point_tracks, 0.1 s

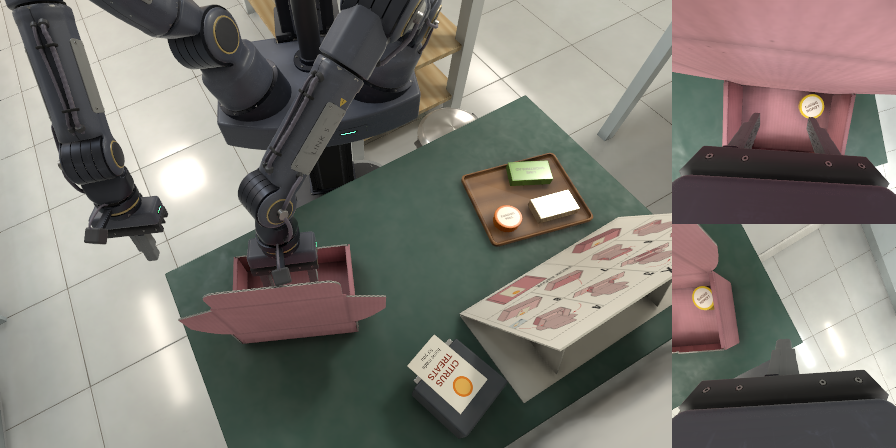R -347 54 831, 10 69 72, -99 11 3, 0. L -78 116 806, 10 69 72, -99 12 2, 67. Base. Camera 886, -8 -48 -87
0: (122.2, 206.5, 0.744)
1: (156.0, 251.4, 0.830)
2: (145.5, 252.5, 0.831)
10: (279.7, 243.4, 0.720)
11: (268.4, 289.4, 0.807)
12: (315.8, 283.8, 0.805)
base: (0.000, 0.000, 0.000)

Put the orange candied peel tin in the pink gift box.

0: (122.2, 206.6, 0.744)
1: (155.9, 251.5, 0.830)
2: (145.4, 252.6, 0.831)
10: (310.3, 235.2, 0.722)
11: (295.5, 282.1, 0.810)
12: (344.9, 275.3, 0.808)
